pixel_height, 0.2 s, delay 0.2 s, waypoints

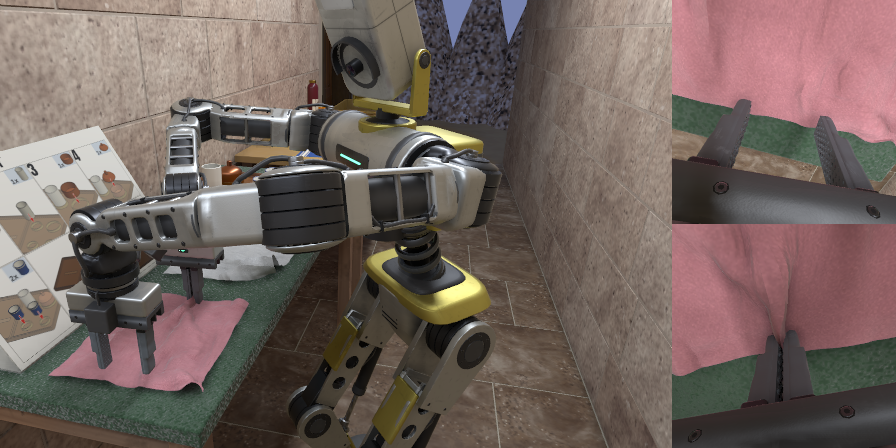R -259 467 768, 0 100 0, -99 0 14, 2. L -295 443 551, -1 100 -1, 99 1 -14, 56. Base. Camera 480, 1 38 92, 100 -1 0

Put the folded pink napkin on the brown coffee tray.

R194296013501500500502 L125360037500499499500 B500500500
